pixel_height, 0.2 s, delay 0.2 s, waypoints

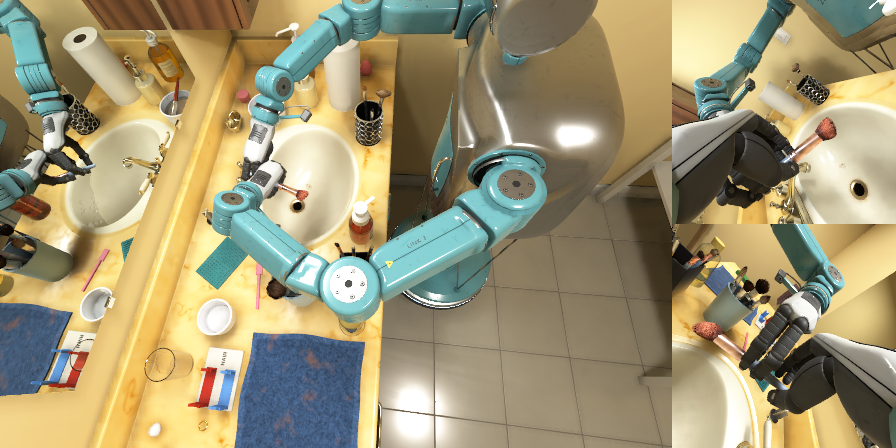R -252 687 454, -26 95 -19, -32 -27 -91, 20, tips 15 29 124, 21 64 126, 4 64 125. L -208 699 433, -8 93 36, -40 30 -87, 10, tips 16 -34 124, 22 -59 125, 4 -59 125. Base. Camera 859, -7 91 41, 100 8 0

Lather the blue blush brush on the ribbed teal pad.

R258166198501500499501t500500500i501501500m500500500 L276183160500500500490t502483494i499511496m500506497 B500500500
